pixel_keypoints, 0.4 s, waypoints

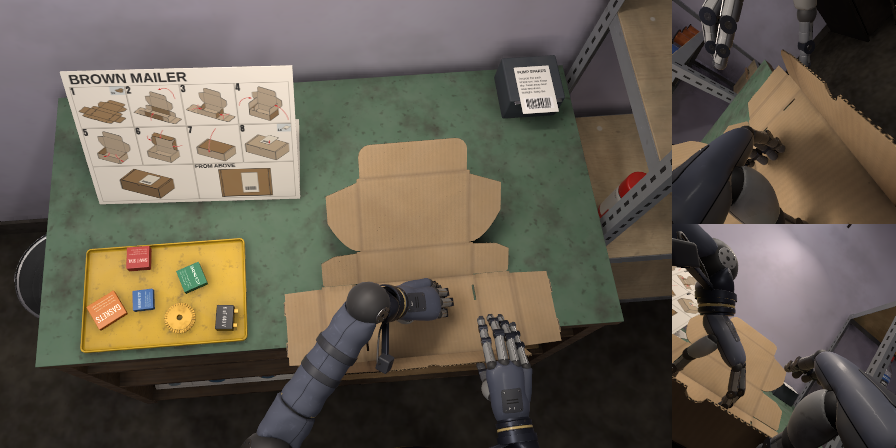R 266 222 1170, -10 -51 86, -7 -86 -51, 94, tips 16 -3 125, 21 106 124, 4 106 126, -13 107 122, -28 104 102. L 157 172 1273, -1 18 98, -100 10 -3, 84, tips 14 3 124, 21 -98 125, 4 -94 125, -12 -95 122, -27 -94 107. Base. Camera 1266, 0 -36 -93

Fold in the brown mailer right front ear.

R666758502643720503647646501t499492498i500500500m500500500r500500500l500500500 L584627508554636507598629507t502494502i501507501m500500500r500500500l500498499 B500500500
